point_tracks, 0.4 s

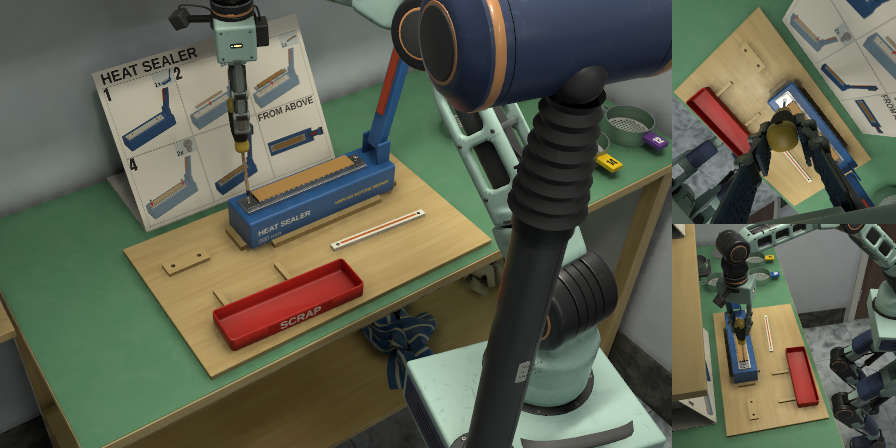R -155 -178 1365, -1 75 67, -17 -66 73, 31. Camera 1806, 2 -75 -66
0: (234.3, 47.8, 1.285)
1: (240.8, 122.1, 1.346)
2: (238.0, 104.5, 1.384)

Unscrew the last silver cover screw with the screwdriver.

0: (234.3, 46.8, 1.286)
1: (234.2, 114.7, 1.361)
2: (243.9, 109.8, 1.372)
